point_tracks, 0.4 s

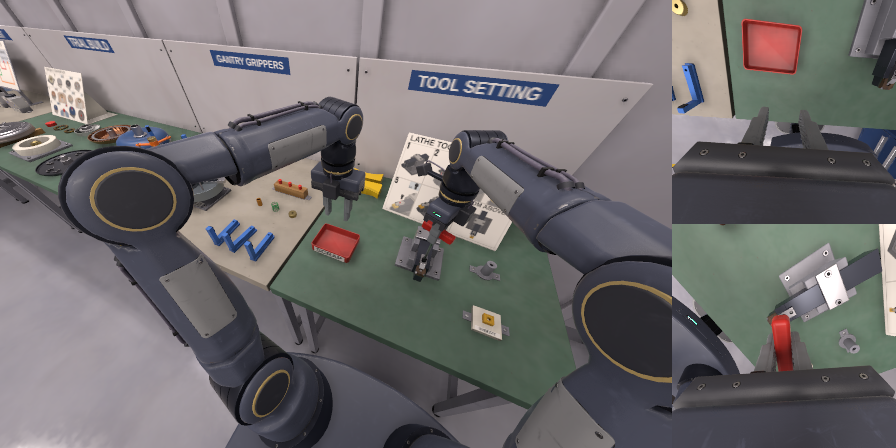R 245 29 549, 0 70 72, 76 -47 45, 17. L 4 -29 562, 0 69 72, 91 30 -29, 40. Base. Camera 627, 0 -69 -72
0: (453.3, 196.7, 0.463)
1: (430.5, 238.7, 0.541)
2: (439.0, 231.2, 0.558)
10: (337.0, 170.0, 0.475)
11: (347.6, 214.8, 0.553)
12: (325.9, 208.1, 0.570)
base: (0.000, 0.000, 0.000)

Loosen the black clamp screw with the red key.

0: (452.3, 199.1, 0.467)
1: (431.7, 238.6, 0.549)
2: (436.4, 234.6, 0.558)
10: (337.1, 170.0, 0.476)
11: (347.7, 214.8, 0.554)
12: (326.0, 208.0, 0.571)
